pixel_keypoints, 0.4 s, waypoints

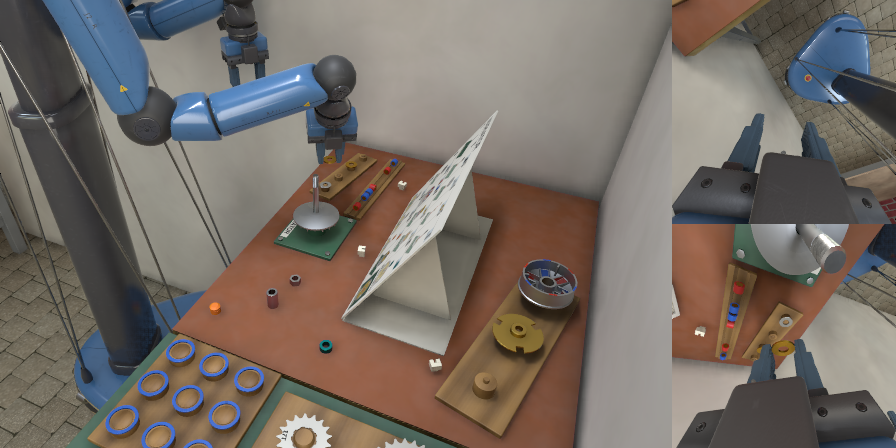R -14 -144 1116, -5 48 87, -99 8 -10, 27. L -203 -314 1251, 0 79 62, -90 28 -35, 49. Base. Camera 704, 1 -79 -62

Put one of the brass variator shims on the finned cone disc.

R479348394485409403474410406 L407222500 B500500500
